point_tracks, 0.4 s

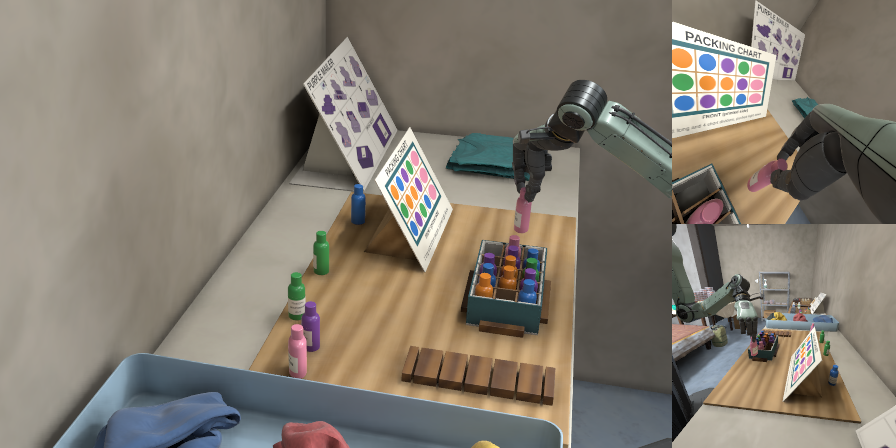R 381 -70 1729, -2 86 51, -23 -50 84, 5, tips 19 38 148, 22 72 150, 8 53 80, -13 50 71. Base. Camera 908, 0 -89 -46
0: (533.0, 133.3, 1.668)
1: (527.6, 191.0, 1.719)
2: (522.4, 185.2, 1.740)
3: (0.019, 0.038, 0.148)
4: (0.022, 0.072, 0.150)
5: (0.008, 0.053, 0.080)
6: (-0.013, 0.050, 0.071)
base: (0.000, 0.000, 0.000)

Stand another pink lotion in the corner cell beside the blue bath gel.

0: (545.2, 129.4, 1.595)
1: (539.0, 189.2, 1.647)
2: (533.9, 184.5, 1.663)
3: (0.021, 0.051, 0.145)
4: (0.024, 0.059, 0.146)
5: (0.008, 0.054, 0.076)
6: (-0.013, 0.051, 0.068)
